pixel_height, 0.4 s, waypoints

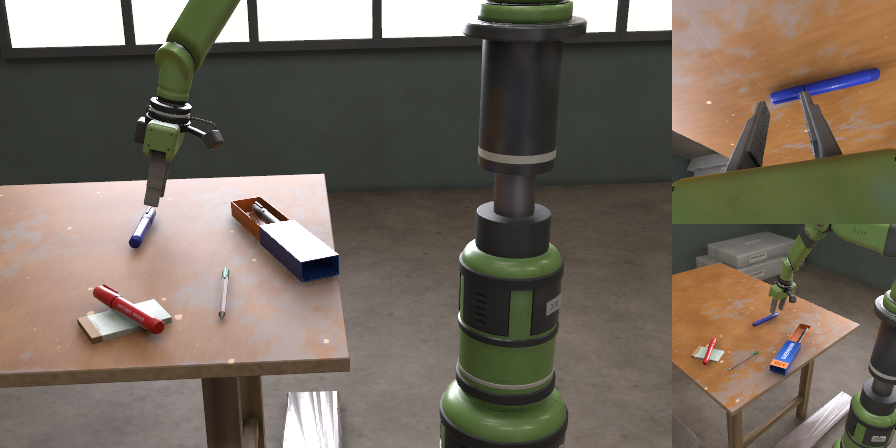R -306 419 1278, -26 97 0, 2 0 -100, 40. Camera 457, -1 34 94, 100 2 0

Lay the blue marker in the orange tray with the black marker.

R151211018
